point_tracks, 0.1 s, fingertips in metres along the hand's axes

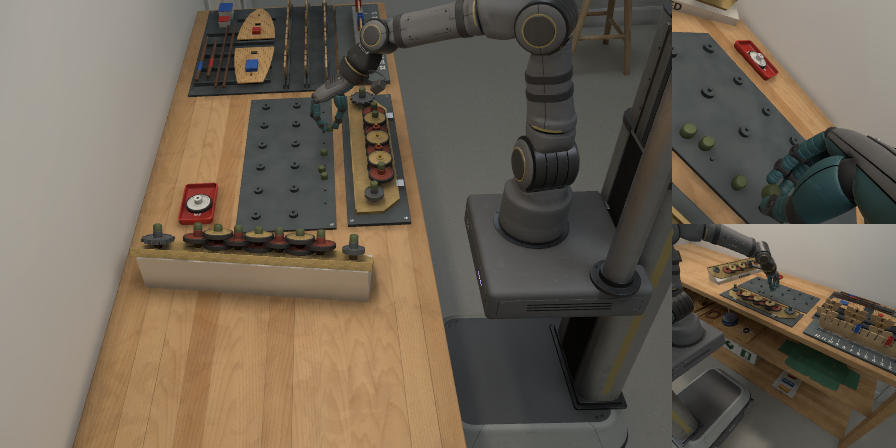R -13 -208 1378, 3 73 68, -100 4 1, 9, tips 12 28 105, 20 50 105, 5 48 105. Base. Camera 1673, -4 -73 -68
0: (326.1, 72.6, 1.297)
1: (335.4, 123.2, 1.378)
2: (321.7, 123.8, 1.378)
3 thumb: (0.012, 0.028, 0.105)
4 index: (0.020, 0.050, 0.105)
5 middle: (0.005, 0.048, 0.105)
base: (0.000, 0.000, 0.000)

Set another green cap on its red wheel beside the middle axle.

0: (356.5, 65.6, 1.299)
1: (362.3, 116.7, 1.380)
2: (352.7, 117.1, 1.380)
3 thumb: (0.012, 0.034, 0.103)
4 index: (0.020, 0.049, 0.105)
5 middle: (0.005, 0.045, 0.104)
